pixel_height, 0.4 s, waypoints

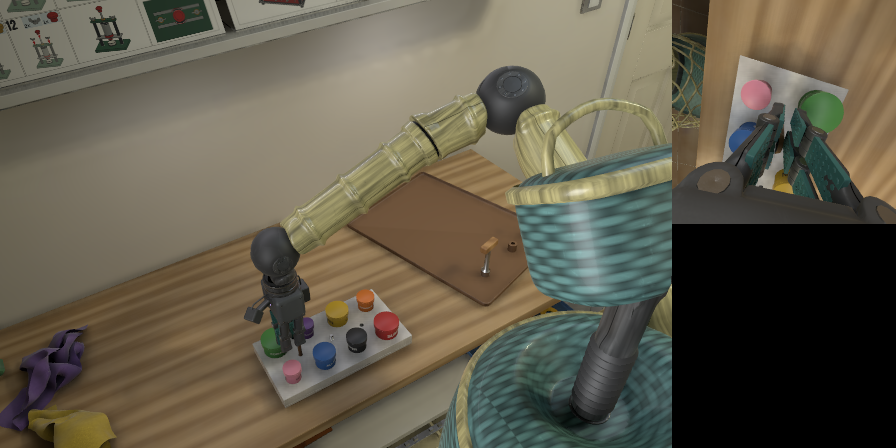R -151 851 702, -1 100 -1, -48 0 88, 11. Camera 949, -4 63 78, 100 7 0

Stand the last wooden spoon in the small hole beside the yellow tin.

R287323139500500500509
